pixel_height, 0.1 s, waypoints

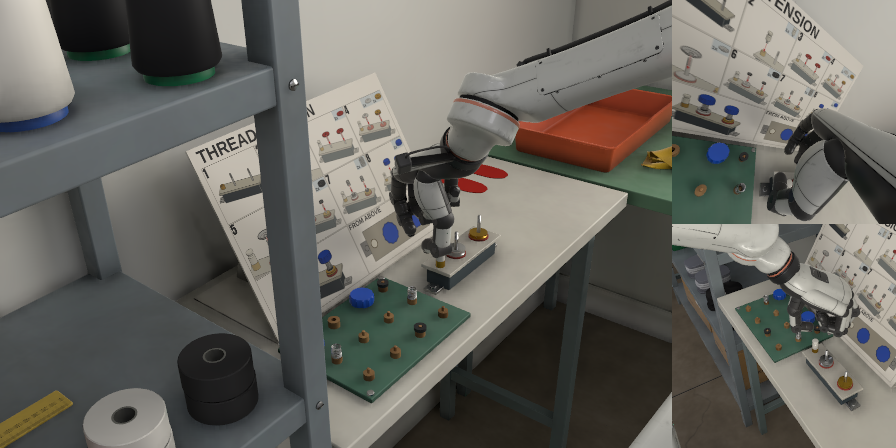R 102 583 986, 0 100 0, -39 0 92, 21, tips 24 37 155, 24 97 157, 9 62 105, -14 57 94, -30 55 84. Base. Camera 656, -2 48 88, 100 5 0

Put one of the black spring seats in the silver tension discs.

R390265050501538500501t500500500i500501500m500500500r500500499l500500500 B500500500
